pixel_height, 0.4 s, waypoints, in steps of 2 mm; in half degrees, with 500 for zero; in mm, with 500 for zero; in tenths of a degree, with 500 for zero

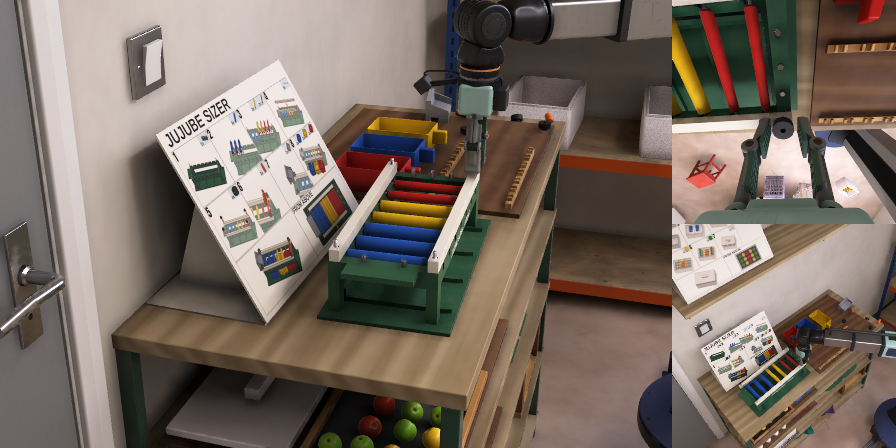R 225 552 1501, 0 100 0, 31 0 95, 34. Base. Camera 1526, 0 41 91, 100 1 0

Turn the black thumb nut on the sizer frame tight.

R473158487500375500500 B500500500
